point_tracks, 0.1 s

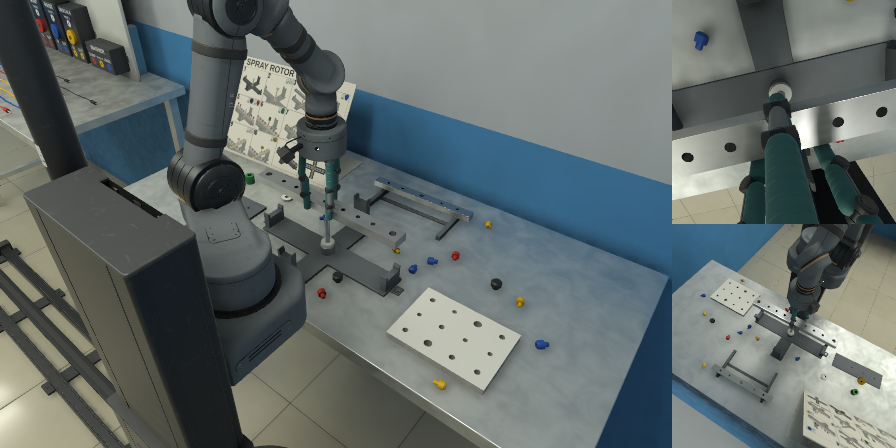R -28 -43 1094, 0 79 61, 99 10 -13, 57. Base. Camera 777, -1 -79 -61
0: (321.2, 156.6, 1.021)
1: (305.3, 202.1, 1.099)
2: (339.4, 205.4, 1.089)
base: (0.000, 0.000, 0.000)

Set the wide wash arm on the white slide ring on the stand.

0: (321.6, 158.0, 1.022)
1: (308.7, 203.9, 1.100)
2: (337.5, 206.5, 1.090)
